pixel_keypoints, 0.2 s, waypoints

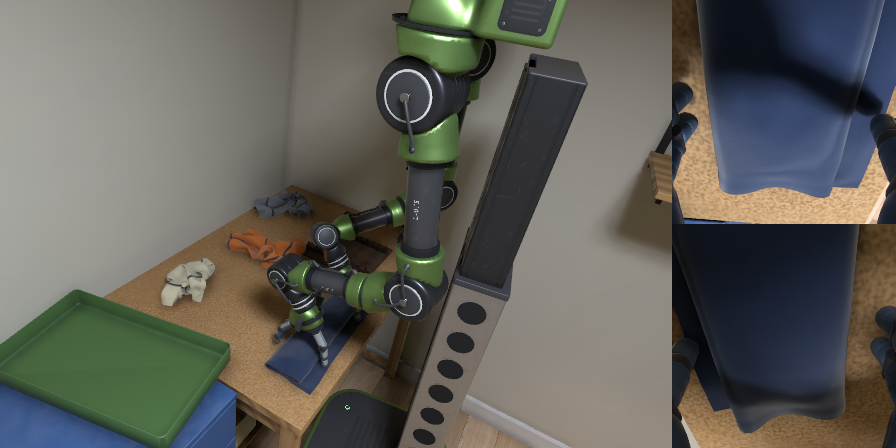R 2 245 1339, -12 84 52, -86 -35 37, 125, tips 0 -72 145, 12 70 147, -12 70 147. L -90 329 1182, -15 83 53, 86 37 -35, 125, tips 0 72 145, 12 -70 147, -12 -70 146. Base. Camera 939, 13 -84 -52

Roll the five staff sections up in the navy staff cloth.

R503578505522640502477609506t500500500i500500500m500500500 L468638506488706504443669506t500500500i500500500 B500500500
